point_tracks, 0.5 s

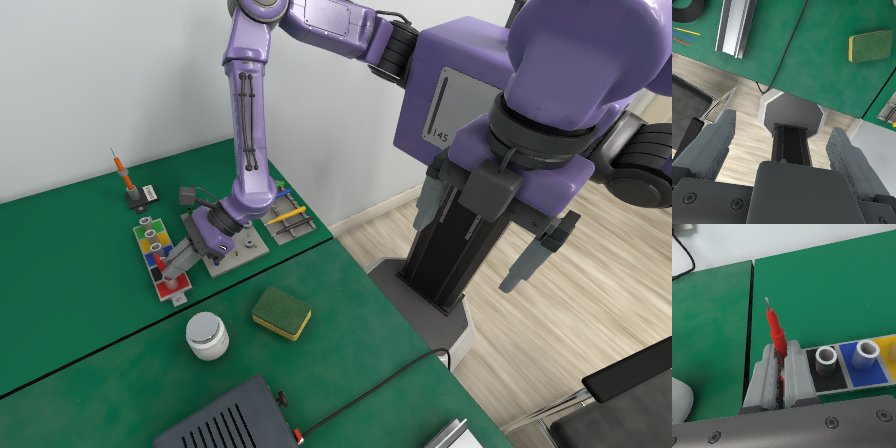R -310 83 625, -75 66 0, -57 -64 52, 10. L 136 21 345, -7 67 74, -70 -57 44, 94. Base. Camera 600, 7 -67 -74
0: (217.5, 224.7, 0.625)
1: (172.1, 272.8, 0.617)
2: (167.2, 261.6, 0.633)
10: (523.1, 146.9, 0.256)
11: (421.3, 213.2, 0.370)
12: (517.6, 278.8, 0.320)
base: (0.000, 0.000, 0.000)

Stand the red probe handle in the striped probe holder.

0: (217.9, 226.0, 0.626)
1: (173.6, 276.6, 0.615)
2: (166.4, 259.6, 0.638)
10: (522.7, 146.8, 0.256)
11: (421.1, 213.2, 0.370)
12: (517.3, 278.7, 0.320)
